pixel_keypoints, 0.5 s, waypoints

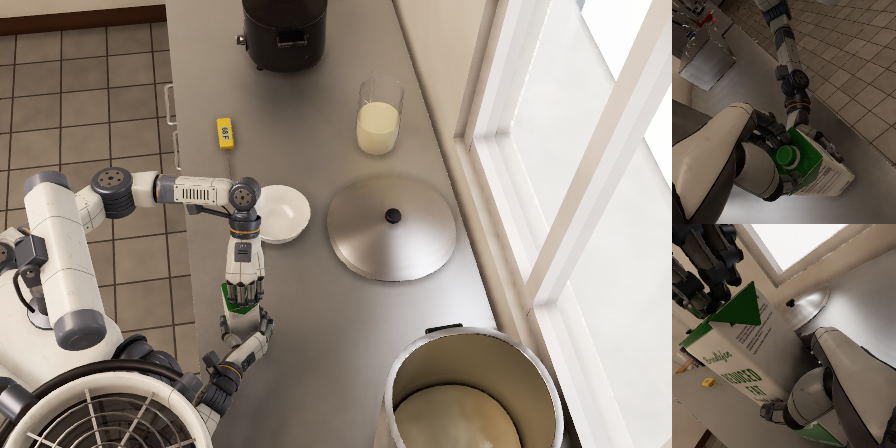R -212 207 1863, -29 -63 72, 95 -26 17, 61, tips 18 9 125, 21 86 125, 4 86 125, -13 86 122, -27 86 109. L -206 136 1757, -5 57 82, -1 -82 57, 39, tips 15 -20 124, 21 -74 125, 4 -74 125, -12 -74 122, -28 -76 110. Camera 1764, 4 -57 -82

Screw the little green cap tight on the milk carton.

R417695500391643501420631500t500548486i500472496m500484497r500496500l500499500 L399550498399580496404612500t500501500i500500500m500499500r500501500l500500500
